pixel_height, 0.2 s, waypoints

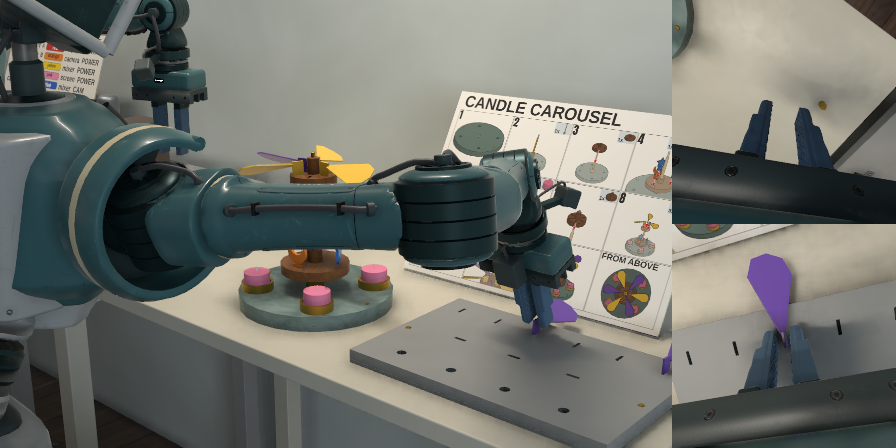R 250 471 1140, 25 93 27, 73 0 -69, 14. L -261 320 1488, 0 100 0, -89 0 46, 25. Base. Camera 496, 0 29 96, 100 1 0

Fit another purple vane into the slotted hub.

R536313026500500500487 L172145176 B500500500
